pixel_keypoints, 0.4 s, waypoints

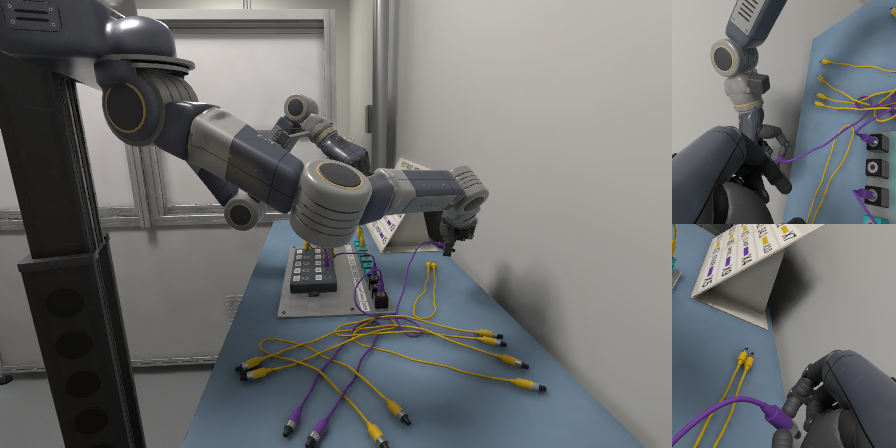R 260 64 863, 4 88 48, 32 -47 82, 2, tips 17 34 106, 18 58 108, 7 45 63, -10 43 56, -22 41 51. L 44 -75 878, 28 87 41, -69 -11 72, 12, tips 15 -28 124, 15 -66 126, 6 -44 74, -10 -40 66, -21 -39 60. Base. Camera 405, -1 -96 -26

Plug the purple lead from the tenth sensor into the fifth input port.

R608476468585526516588521506t502513494i503488492m500500501r500500500l501500500 L508395486530457490537457486t500500500i500500500m500500500r500500500l500500500 B500500500
